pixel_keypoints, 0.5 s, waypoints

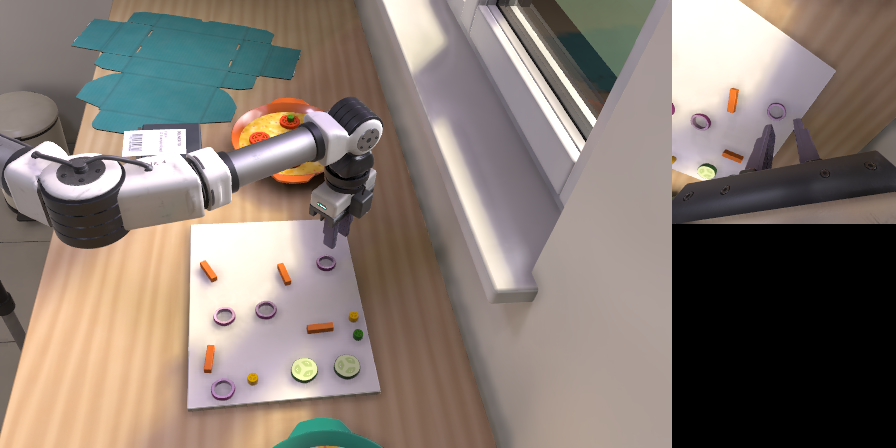R 1 17 1013, -11 69 71, 60 -53 60, 27. Base. Camera 815, 10 -69 -71

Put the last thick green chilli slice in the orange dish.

R535564401514654408532625411 B500500500
